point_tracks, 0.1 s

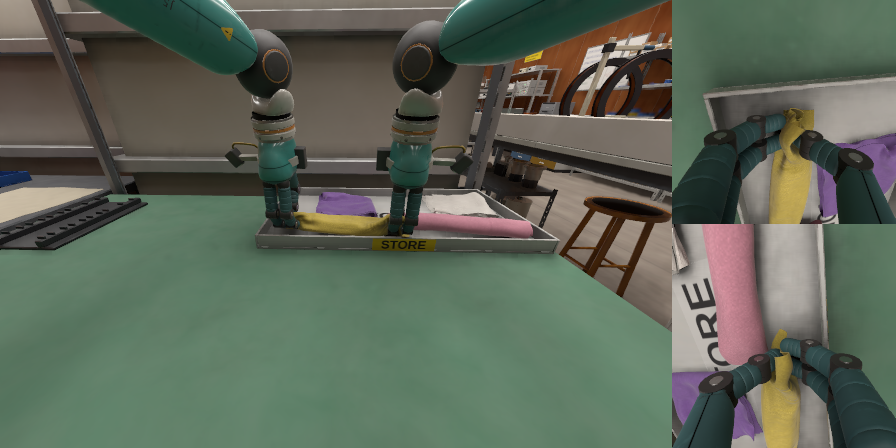R 108 1 415, 3 80 59, -14 59 -79, 0, tips 0 -9 144, 12 5 145, -12 7 146. L -84 -9 439, 3 81 59, 14 -59 80, 0, tips 0 11 144, 12 -6 145, -12 -6 146. Base. Head 0 26. Camera 211, 0 -90 -44
0: (408.3, 156.6, 0.344)
1: (397.2, 220.5, 0.423)
2: (397.9, 227.3, 0.407)
3: (0.000, -0.009, 0.144)
4: (0.012, 0.005, 0.145)
5: (-0.012, 0.007, 0.146)
10: (277.9, 154.0, 0.368)
11: (290.7, 215.1, 0.447)
12: (287.4, 221.5, 0.431)
13: (0.000, 0.011, 0.144)
14: (0.012, -0.006, 0.145)
15: (-0.012, -0.006, 0.146)
base: (0.000, 0.000, 0.000)
head: (-0.002, 0.451)

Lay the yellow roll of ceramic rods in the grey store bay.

0: (408.3, 155.3, 0.344)
1: (396.6, 214.5, 0.436)
2: (398.6, 231.9, 0.395)
3: (0.000, -0.026, 0.145)
4: (0.012, 0.026, 0.147)
5: (-0.012, 0.025, 0.146)
10: (277.9, 153.7, 0.368)
11: (293.6, 209.1, 0.462)
12: (284.1, 227.5, 0.415)
13: (0.000, 0.029, 0.146)
14: (0.012, -0.029, 0.147)
15: (-0.012, -0.029, 0.147)
